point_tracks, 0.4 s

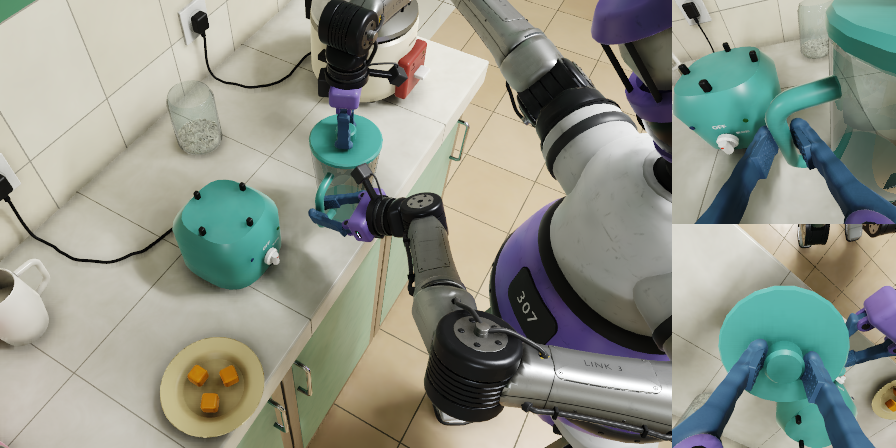R 17 -162 1025, 0 60 80, -14 79 -59, 34. L -26 -26 1052, -79 -9 60, 45 -76 48, 15. Camera 948, 0 -59 -80
0: (346.0, 75.3, 0.928)
1: (346.6, 119.5, 1.040)
2: (342.7, 141.1, 1.009)
10: (376.4, 214.4, 0.980)
11: (324.9, 201.6, 1.061)
12: (316.0, 215.9, 1.044)

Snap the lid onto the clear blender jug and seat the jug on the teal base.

0: (345.6, 82.0, 0.939)
1: (345.2, 131.7, 1.041)
2: (343.8, 139.7, 1.029)
10: (376.4, 214.4, 0.981)
11: (323.0, 204.6, 1.057)
12: (317.9, 212.9, 1.048)
